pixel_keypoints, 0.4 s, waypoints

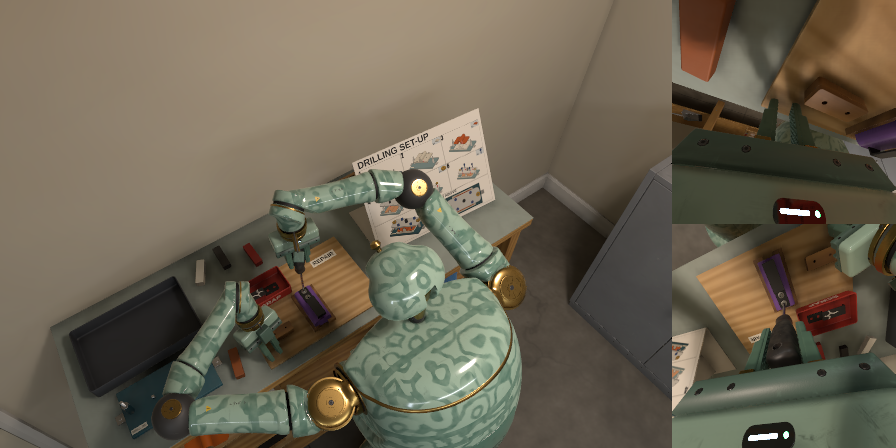R -94 91 1288, 5 62 78, -90 37 -24, 33. L -161 333 1327, 36 76 54, 67 -61 41, 18. Base. Camera 1269, -6 -60 -79

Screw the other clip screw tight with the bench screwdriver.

R455510502464556494458552509 L417646502444681503431700500
